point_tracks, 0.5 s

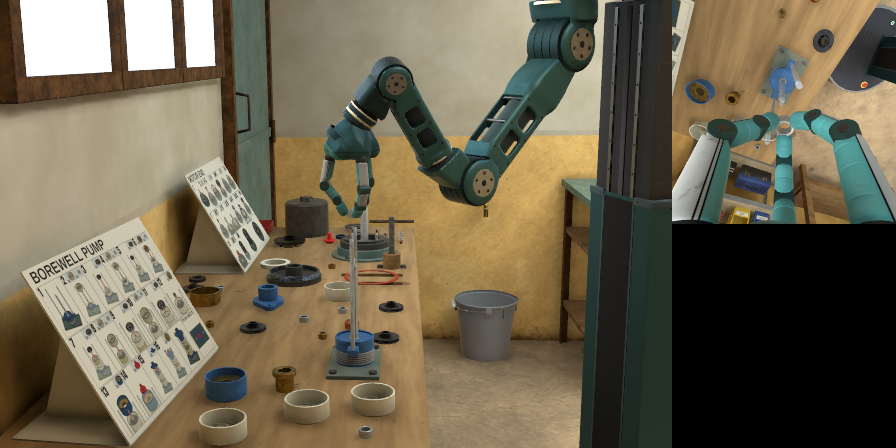R 30 -29 1499, 1 98 21, 99 2 -13, 16, tips 0 -15 152, 14 8 152, -15 9 152. Base. Camera 565, -2 -98 -20
0: (350.9, 141.1, 1.474)
1: (341.7, 207.1, 1.501)
2: (361.2, 207.3, 1.496)
3: (0.000, -0.015, 0.152)
4: (0.014, 0.008, 0.152)
5: (-0.015, 0.009, 0.152)
base: (0.000, 0.000, 0.000)

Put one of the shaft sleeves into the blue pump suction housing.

0: (353.6, 140.6, 1.463)
1: (348.7, 207.3, 1.488)
2: (360.3, 207.3, 1.486)
3: (0.000, -0.005, 0.147)
4: (0.000, 0.000, 0.144)
5: (-0.002, 0.001, 0.145)
